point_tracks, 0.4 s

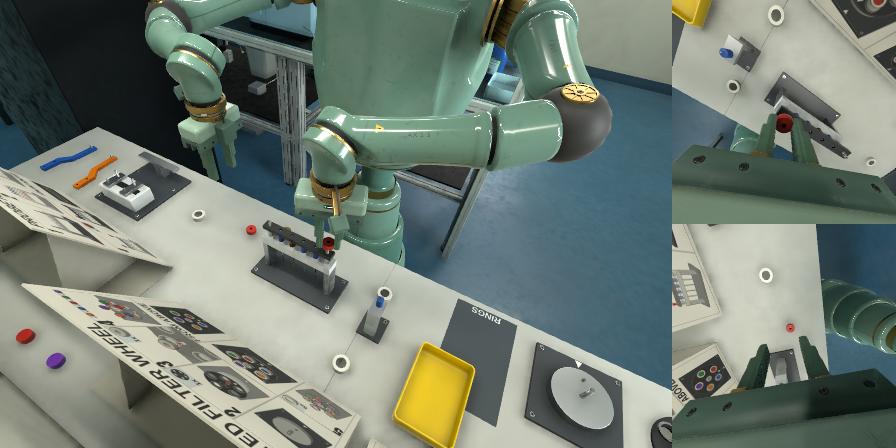R -236 -117 715, -4 68 73, 49 -62 61, 42. L -13 30 622, -6 69 73, -99 -13 4, 21. Base. Camera 642, 5 -68 -73
0: (207.9, 113.2, 0.627)
1: (210.3, 174.3, 0.696)
2: (231.1, 158.7, 0.734)
10: (331.2, 189.3, 0.535)
11: (316.5, 238.2, 0.623)
12: (339.0, 241.2, 0.621)
base: (0.000, 0.000, 0.000)

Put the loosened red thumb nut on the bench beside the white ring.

0: (208.0, 113.1, 0.627)
1: (210.4, 174.2, 0.696)
2: (231.2, 158.6, 0.733)
10: (368.2, 188.6, 0.527)
11: (353.7, 238.8, 0.615)
12: (364.8, 240.9, 0.614)
